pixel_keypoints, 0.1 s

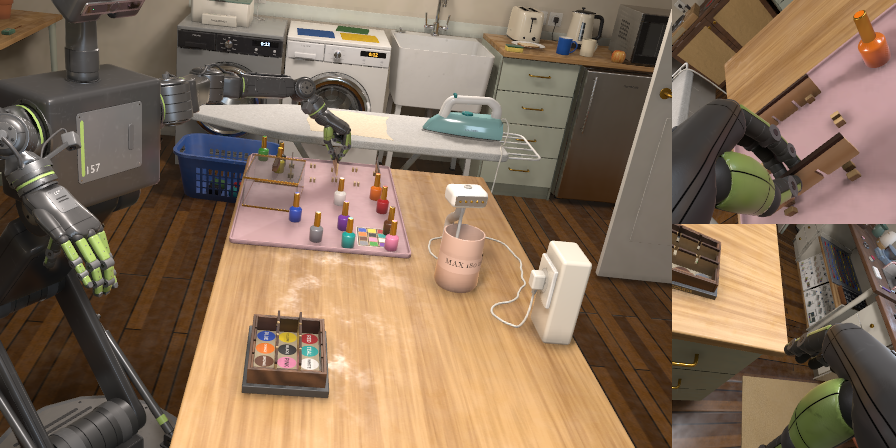R -392 73 1117, -10 91 41, 90 26 -35, 96, tips 15 -12 123, 21 106 124, 4 106 125, -13 107 122, -28 104 102. L 2 -204 2182, -2 91 42, -100 -1 -1, 0, tips 15 -39 124, 23 -54 125, 6 -52 126, -9 -40 59, -21 -39 54. Base. Camera 1626, 11 -91 -41

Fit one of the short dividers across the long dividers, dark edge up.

R241462500t500500500 L500337499495395499505395499t501488496i499505498m500507497r500500499l500499498 B500500500
